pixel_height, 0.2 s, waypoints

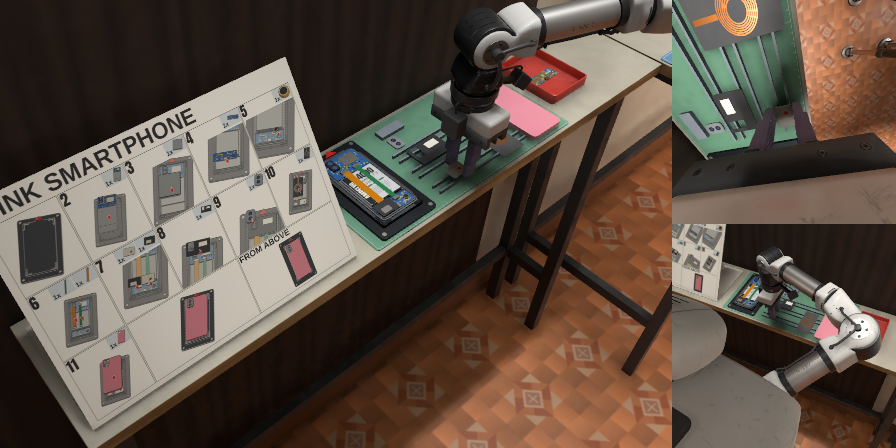R 202 749 825, -1 100 0, 65 0 -76, 25. Base. Camera 783, 0 74 68, 100 -1 0

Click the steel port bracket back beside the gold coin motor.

R440166044500500500496 B500500500
